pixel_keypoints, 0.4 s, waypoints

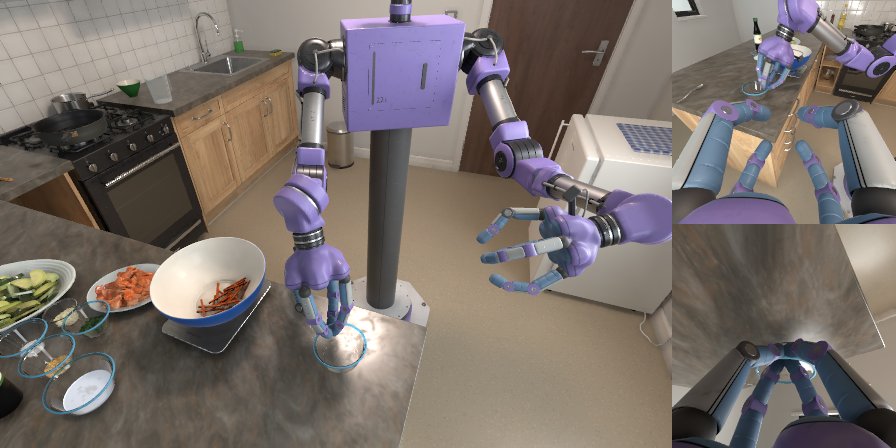R -16 213 719, 19 95 23, 91 -8 -41, 2, tips 0 -11 179, 11 -1 178, 0 11 179, -10 2 179. L 310 67 691, -93 28 24, -25 -96 16, 61, tips 0 40 179, 40 1 178, 0 -40 179, -40 0 178. Camera 1579, -4 -79 -61

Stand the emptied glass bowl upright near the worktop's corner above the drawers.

R481586517489664513495664517t498520487i473505482m500464472r536497470 L719525500i500500500m499500500r500500500
